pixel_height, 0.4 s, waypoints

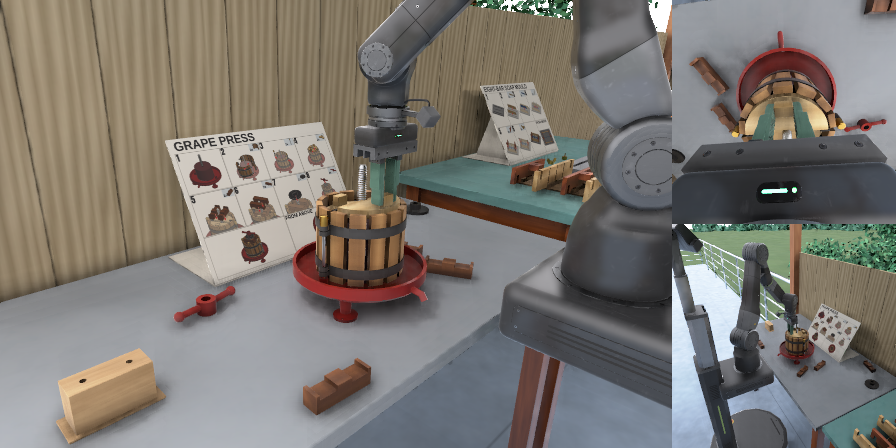R 87 237 806, 1 100 0, -72 0 -70, 24. Base. Camera 440, 1 34 94, 100 -2 0

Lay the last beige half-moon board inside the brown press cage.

R383201192500500500476 B500500500
